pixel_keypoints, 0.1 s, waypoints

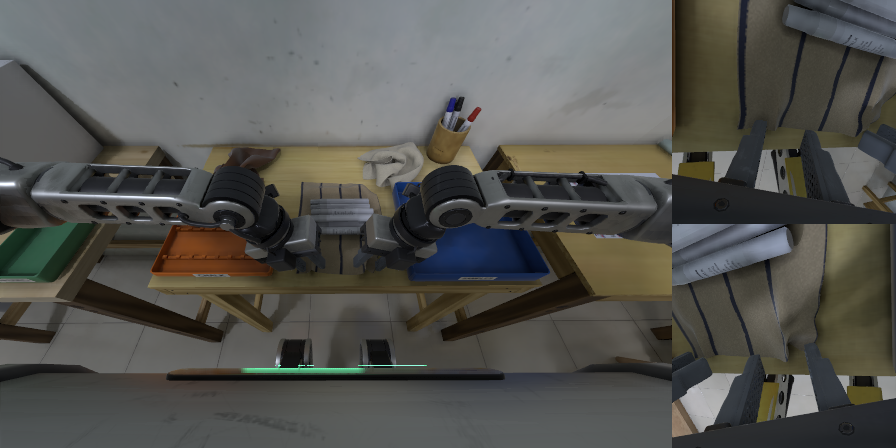R 65 75 438, -36 52 78, 93 21 29, 38. L -49 78 438, 36 53 77, 93 -20 -30, 32. Base. Head 0 56. Camera 441, 0 -56 -83

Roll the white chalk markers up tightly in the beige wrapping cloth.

R573499472521543477548551478 L436499473484545478459550479 B500500500 E499499
